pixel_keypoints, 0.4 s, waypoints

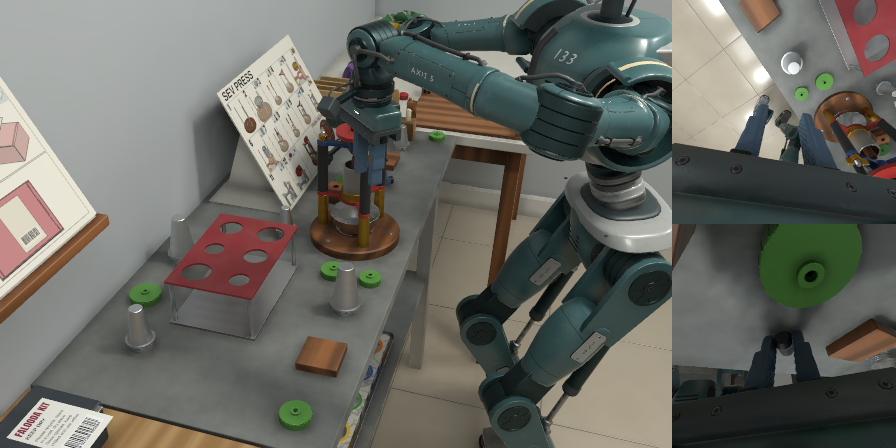R 108 -107 1715, 45 63 64, -42 -48 77, 20. L 51 -85 1174, -1 85 53, -46 -47 75, 36. Base. Camera 828, 1 -85 -53

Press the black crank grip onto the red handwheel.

R523368495549425497542417493 L534316500
